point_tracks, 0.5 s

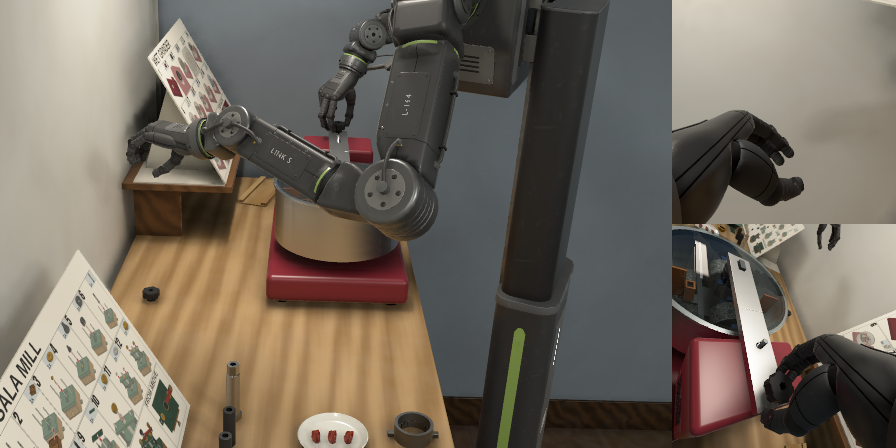R 6 -216 1842, -3 90 43, -70 29 -65, 37, tips 13 14 104, 20 63 105, 5 64 105, -8 33 53, -18 33 48. L -309 -99 1405, -57 64 52, 73 69 -5, 22, tips 12 -22 104, 18 -57 106, 3 -57 106, -11 -58 102, -23 -59 92. Base. Camera 795, 5 -91 -40
0: (339.2, 69.3, 1.791)
1: (346.7, 120.7, 1.861)
2: (328.5, 126.3, 1.824)
3: (0.013, 0.014, 0.104)
4: (0.020, 0.063, 0.105)
5: (0.005, 0.064, 0.105)
6: (-0.008, 0.033, 0.053)
7: (-0.018, 0.033, 0.048)
10: (183.2, 112.1, 1.342)
11: (157.9, 171.8, 1.404)
12: (139.6, 154.3, 1.406)
13: (0.012, -0.022, 0.104)
14: (0.018, -0.057, 0.106)
15: (0.003, -0.057, 0.106)
16: (-0.011, -0.058, 0.102)
17: (-0.023, -0.059, 0.092)
base: (0.000, 0.000, 0.000)

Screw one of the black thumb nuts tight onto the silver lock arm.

0: (339.3, 67.8, 1.791)
1: (336.7, 119.1, 1.861)
2: (337.1, 125.7, 1.818)
3: (0.013, 0.018, 0.105)
4: (0.020, 0.062, 0.105)
5: (0.005, 0.061, 0.105)
6: (-0.008, 0.033, 0.055)
7: (-0.018, 0.033, 0.050)
10: (182.8, 112.3, 1.342)
11: (157.6, 172.0, 1.404)
12: (139.3, 154.5, 1.406)
14: (0.018, -0.056, 0.106)
